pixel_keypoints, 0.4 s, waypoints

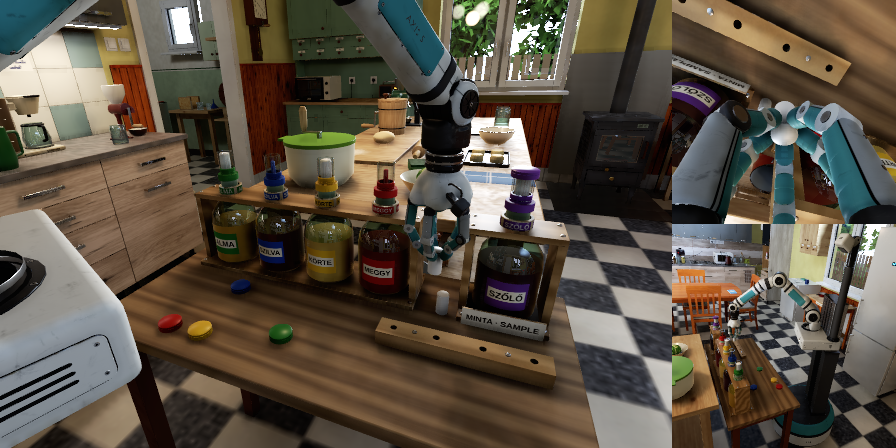R 182 46 651, 4 92 40, -59 -30 75, 19, tips 0 -17 146, 17 -5 147, 11 15 146, -10 14 147, -17 -5 147. Base. Camera 491, -3 -92 -40

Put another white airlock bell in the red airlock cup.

R576315478578424488567420471t500509495i486504492m494491494r508489492l514504493 B500500500
